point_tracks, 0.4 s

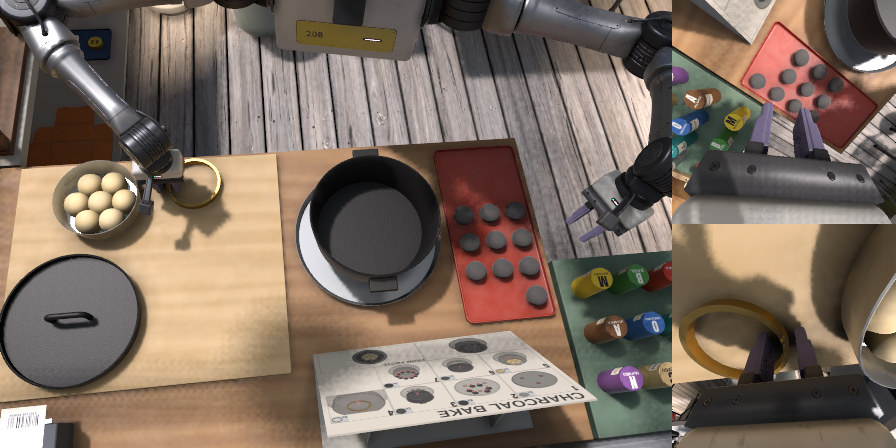R -374 -91 1140, -6 37 93, -99 7 -9, 28. L 446 3 924, -40 52 75, -52 -81 28, 28. Base. Camera 1075, 6 -37 -93
0: (152.3, 155.7, 1.029)
1: (178.0, 181.4, 1.142)
2: (155.9, 182.8, 1.138)
10: (639.0, 186.4, 0.834)
11: (573.7, 214.0, 0.931)
12: (591.1, 235.5, 0.917)
base: (0.000, 0.000, 0.000)

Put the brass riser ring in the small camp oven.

0: (152.9, 156.8, 1.033)
1: (172.0, 182.5, 1.145)
2: (162.8, 183.1, 1.143)
10: (638.8, 186.5, 0.834)
11: (573.6, 214.0, 0.931)
12: (591.0, 235.6, 0.918)
